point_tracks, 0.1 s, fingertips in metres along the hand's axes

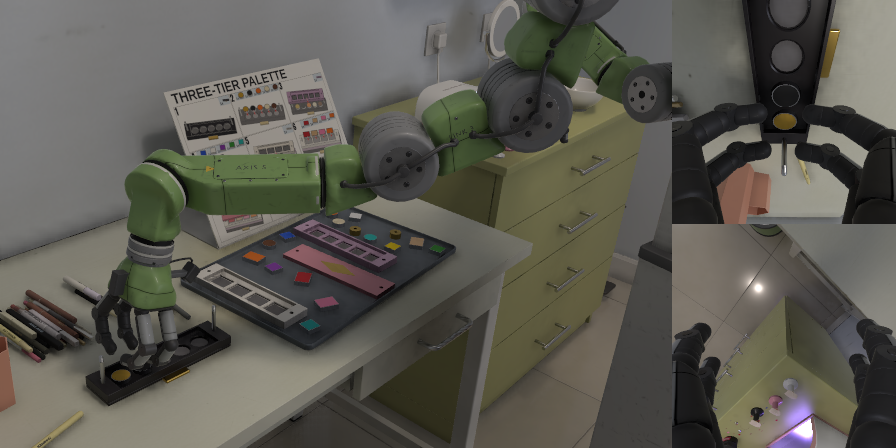R 391 -189 1603, -6 90 44, -100 -5 -4, 126, tips 18 -74 147, 18 74 147, -18 74 147, -18 -74 147. L -286 186 1076, -24 94 25, 72 35 -60, 27, tips 18 22 130, 18 -21 130, -18 -18 130, -18 18 129. Base. Camera 695, 6 -90 -44
0: (535.7, 73.6, 1.550)
1: (560.4, 132.9, 1.606)
2: (490.1, 129.0, 1.599)
3 thumb: (0.018, -0.074, 0.147)
4 index: (0.018, 0.074, 0.147)
5 middle: (-0.018, 0.074, 0.147)
6 ring: (-0.018, -0.074, 0.147)
10: (143.4, 278.0, 1.046)
11: (137.5, 365.9, 1.062)
12: (118.1, 350.4, 1.090)
13 thumb: (0.018, 0.022, 0.130)
14 index: (0.018, -0.021, 0.130)
15 middle: (-0.018, -0.018, 0.130)
16 ring: (-0.018, 0.018, 0.129)
base: (0.000, 0.000, 0.000)

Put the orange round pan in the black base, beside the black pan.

0: (536.0, 73.6, 1.550)
1: (560.6, 132.9, 1.606)
2: (490.3, 128.9, 1.599)
10: (143.8, 250.2, 1.030)
11: (137.5, 339.6, 1.047)
12: (118.8, 325.2, 1.074)
13 thumb: (0.018, 0.021, 0.130)
14 index: (0.018, -0.020, 0.130)
15 middle: (-0.018, -0.020, 0.130)
16 ring: (-0.018, 0.020, 0.130)
